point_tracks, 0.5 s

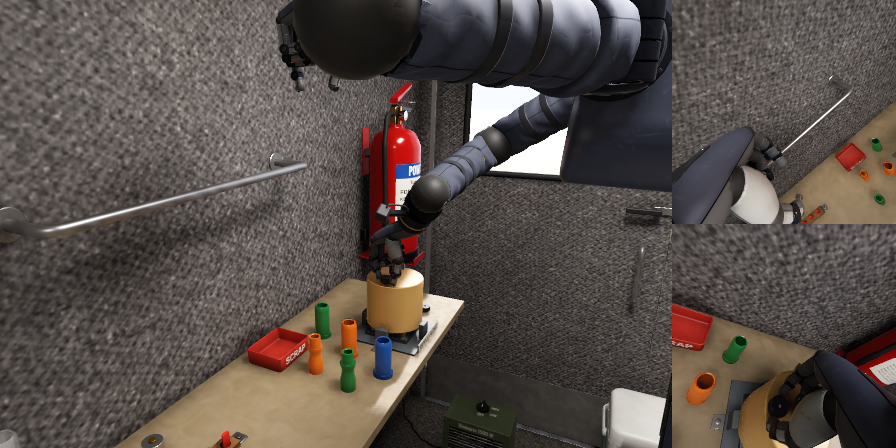R 107 111 1029, 1 96 26, -57 -21 79, 17, tips 15 24 124, 15 70 126, 6 43 72, -10 40 65, -22 40 57. L -28 -206 695, 2 96 27, 81 15 -57, 29, tips 15 -17 125, 15 -77 126, 6 -44 74, -10 -40 66, -21 -39 60. Base. Camera 1305, -2 -96 -27
0: (386.0, 220.9, 0.997)
1: (390.8, 277.7, 1.014)
2: (379.4, 272.6, 1.043)
3: (0.015, 0.024, 0.124)
4: (0.015, 0.070, 0.126)
5: (0.006, 0.043, 0.072)
6: (-0.010, 0.040, 0.065)
7: (-0.022, 0.040, 0.057)
10: (313.0, -10.5, 0.662)
11: (329.0, 80.0, 0.681)
12: (302.3, 80.7, 0.709)
13: (0.015, -0.017, 0.125)
14: (0.015, -0.077, 0.126)
15: (0.006, -0.044, 0.074)
16: (-0.010, -0.040, 0.066)
17: (-0.021, -0.039, 0.060)
base: (0.000, 0.000, 0.000)

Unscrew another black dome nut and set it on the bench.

0: (385.7, 221.3, 0.995)
1: (384.1, 278.8, 1.009)
2: (385.5, 272.3, 1.045)
4: (0.015, 0.069, 0.126)
5: (0.006, 0.043, 0.074)
7: (-0.021, 0.040, 0.058)
10: (312.7, -10.6, 0.662)
11: (328.8, 80.0, 0.680)
12: (302.1, 80.7, 0.708)
13: (0.015, -0.016, 0.125)
